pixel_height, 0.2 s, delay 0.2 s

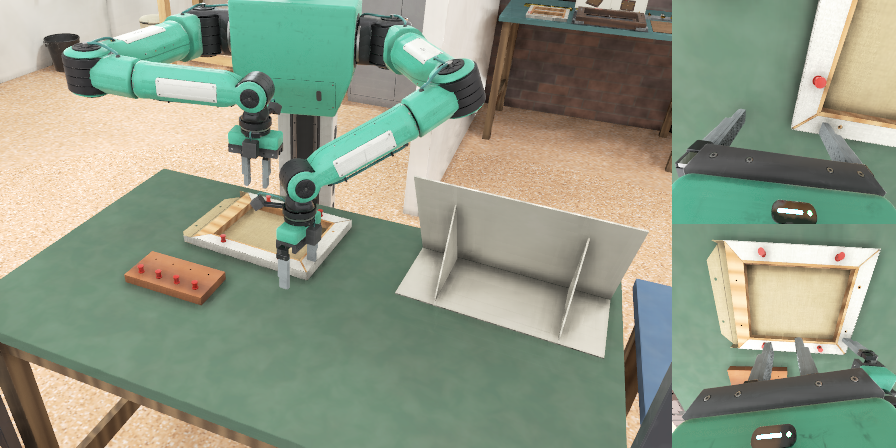R -161 623 1153, -3 100 0, 98 3 -20, 32. L -57 747 992, -1 100 -6, 44 6 90, 110. Base. Camera 784, 2 54 84, 100 -3 0

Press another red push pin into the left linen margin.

R216189172500499500500 L297269034499499501501
